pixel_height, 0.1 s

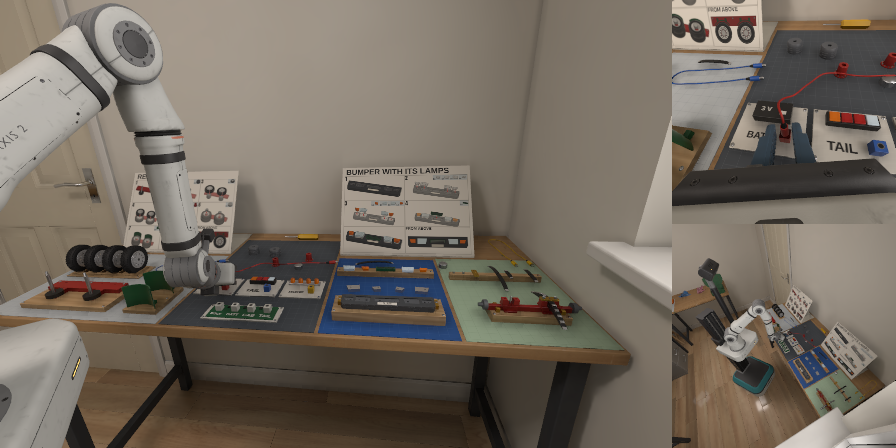R -316 389 718, -7 58 81, 100 0 9, 20. Base. Camera 425, -1 32 95, 100 4 0

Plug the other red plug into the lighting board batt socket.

R222278042500499500500
